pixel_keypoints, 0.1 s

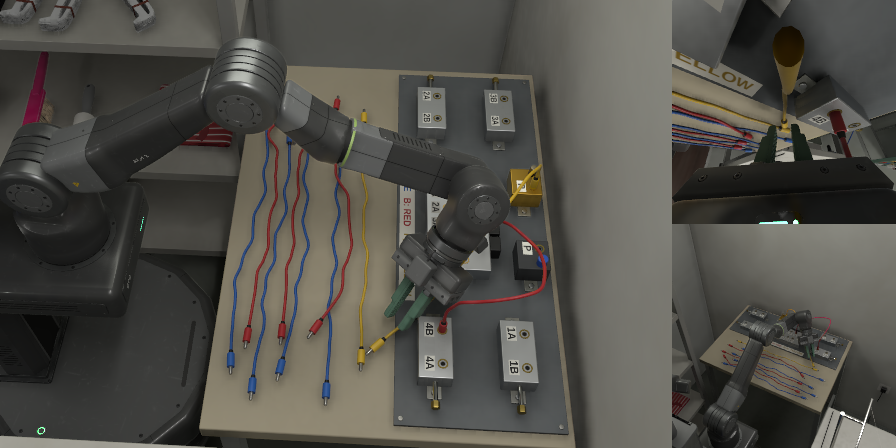R 97 141 1247, -48 79 38, 67 61 -43, 20. Base. Camera 1948, 0 -57 -82

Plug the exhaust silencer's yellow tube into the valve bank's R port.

R591566501541642500559668500 B500500500
